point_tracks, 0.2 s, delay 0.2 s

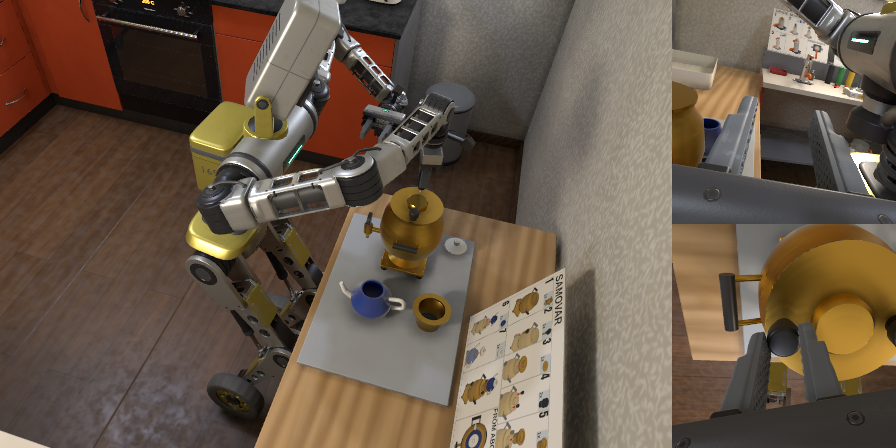R 217 -112 1405, -4 68 73, -3 73 -69, 23. L 96 -232 1494, -36 58 -73, -93 -30 22, 40. Base. Camera 1202, 5 -68 -73
0: (430.2, 139.7, 1.318)
1: (421.7, 172.2, 1.420)
2: (423.1, 183.8, 1.390)
10: (384.8, 115.4, 1.582)
11: (360.7, 132.3, 1.501)
12: (382.0, 138.3, 1.488)
base: (0.000, 0.000, 0.000)

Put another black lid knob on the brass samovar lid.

0: (430.3, 142.8, 1.323)
1: (421.8, 178.0, 1.417)
2: (422.4, 183.4, 1.403)
10: (384.7, 115.5, 1.582)
11: (360.7, 132.4, 1.501)
12: (382.0, 138.4, 1.488)
